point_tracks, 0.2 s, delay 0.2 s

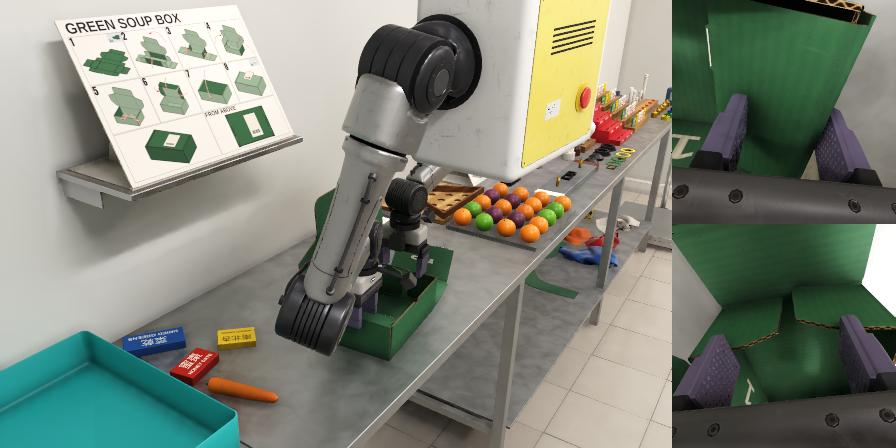R 156 97 1484, 0 92 40, 86 21 -46, 83. L 50 186 1311, 0 92 39, -50 34 -80, 57. Base. Camera 763, 0 -92 -39
0: (404.0, 217.2, 1.436)
1: (381.9, 259.2, 1.508)
2: (422.0, 269.6, 1.460)
10: (360.0, 260.5, 1.264)
11: (350.2, 321.0, 1.280)
12: (367.7, 304.4, 1.341)
base: (0.000, 0.000, 0.000)

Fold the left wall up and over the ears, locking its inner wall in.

0: (404.6, 221.7, 1.440)
1: (382.8, 263.7, 1.512)
2: (423.5, 273.8, 1.462)
10: (360.7, 272.2, 1.277)
11: (349.8, 331.3, 1.286)
12: (362.8, 321.5, 1.335)
